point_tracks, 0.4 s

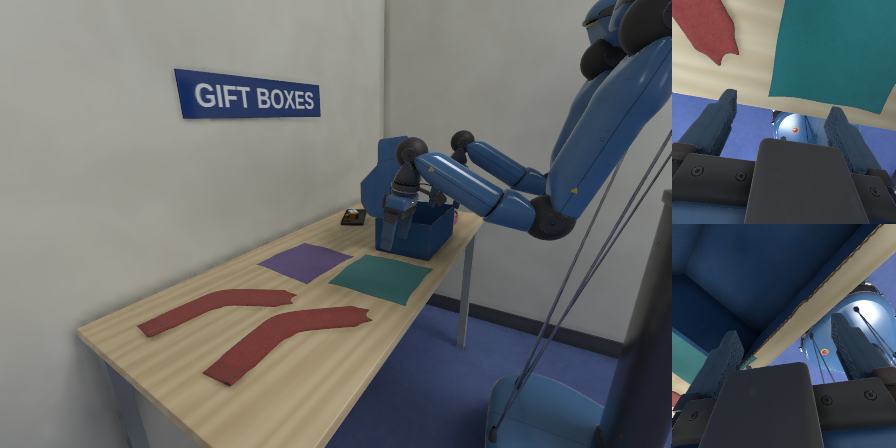R 392 -72 1132, -14 91 38, 95 2 32, 94. L 155 39 819, -11 92 37, 56 -25 79, 94. Base. Camera 471, -4 -95 -31
0: (452.6, 170.9, 1.086)
1: (429.7, 202.6, 1.114)
2: (456.0, 203.7, 1.150)
10: (402.6, 194.3, 0.774)
11: (402.3, 232.0, 0.864)
12: (384.4, 244.7, 0.774)
base: (0.000, 0.000, 0.000)

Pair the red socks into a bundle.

0: (448.9, 173.9, 1.030)
1: (422.7, 205.5, 1.066)
2: (453.9, 210.2, 1.081)
10: (401.1, 198.7, 0.735)
11: (400.0, 238.2, 0.824)
12: (380.3, 251.1, 0.734)
